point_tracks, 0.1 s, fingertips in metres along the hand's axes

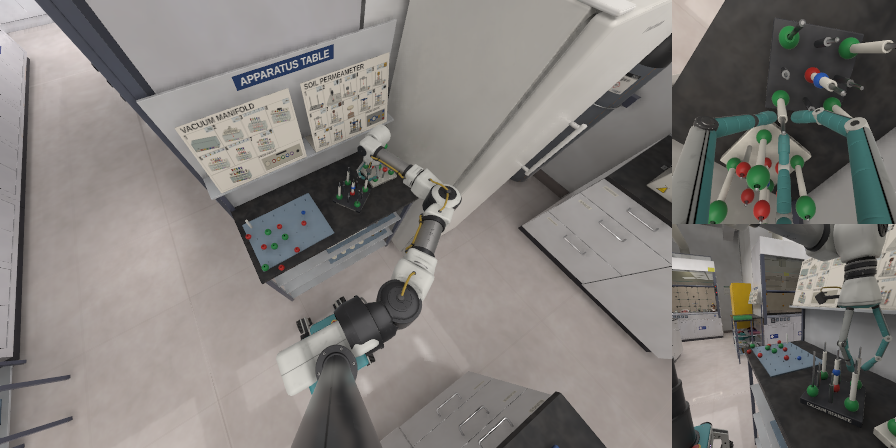R 165 -248 1183, -3 36 93, -67 -70 26, 23, tips 0 -17 199, 15 9 199, -17 10 200. Base. Camera 1110, 0 -44 -90
0: (370.2, 162.0, 1.071)
1: (369.1, 178.7, 1.177)
2: (363.4, 173.4, 1.188)
3 thumb: (0.000, -0.017, 0.199)
4 index: (0.015, 0.009, 0.199)
5 middle: (-0.017, 0.010, 0.200)
base: (0.000, 0.000, 0.000)

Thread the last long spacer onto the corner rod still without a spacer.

0: (368.2, 155.0, 1.022)
1: (367.7, 173.5, 1.127)
2: (361.1, 167.4, 1.140)
3 thumb: (0.000, -0.020, 0.199)
4 index: (0.017, 0.011, 0.199)
5 middle: (-0.018, 0.010, 0.199)
